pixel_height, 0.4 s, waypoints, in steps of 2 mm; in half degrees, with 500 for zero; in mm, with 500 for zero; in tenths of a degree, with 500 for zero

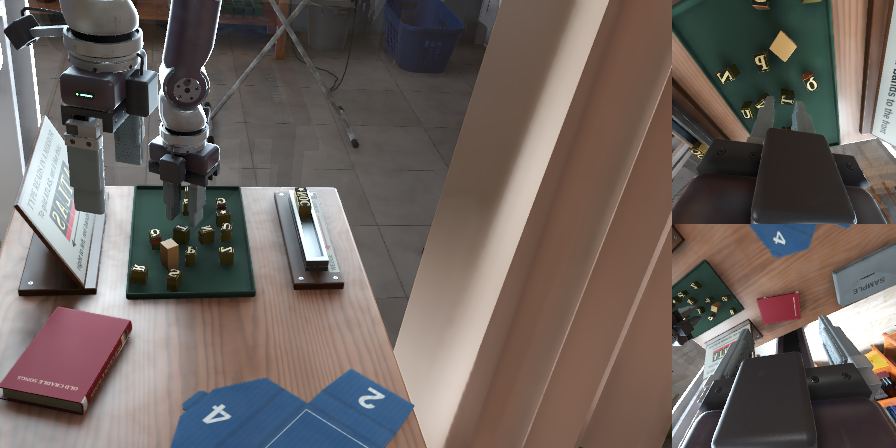R -185 397 668, 0 100 0, -13 0 -99, 94. L -164 649 996, 1 100 0, -95 1 33, 28. Base. Camera 1485, 6 54 84, 99 -12 0

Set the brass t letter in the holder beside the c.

R110174544500500500500 L178214417499503501500
